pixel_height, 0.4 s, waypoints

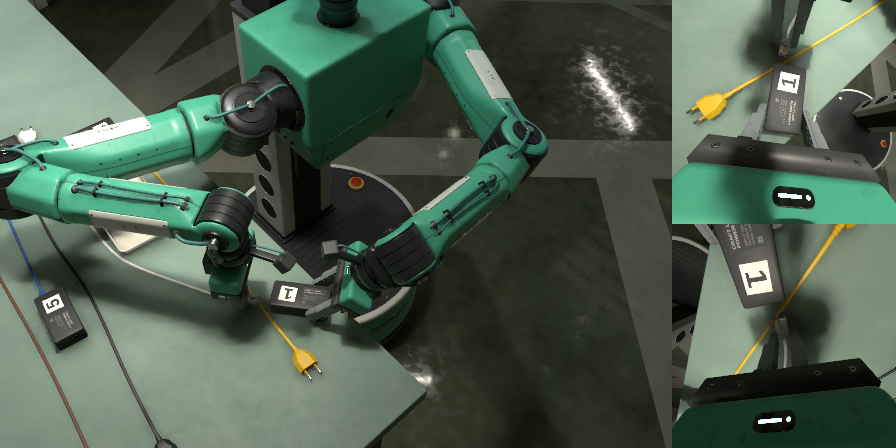R -152 968 588, 0 100 0, -15 0 -99, 17. L -22 968 582, -64 77 9, 14 1 99, 49. Camera 994, 1 79 61, 100 -1 0

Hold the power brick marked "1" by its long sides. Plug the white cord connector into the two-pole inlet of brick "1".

R242295024500499500483 L316299022500500500490
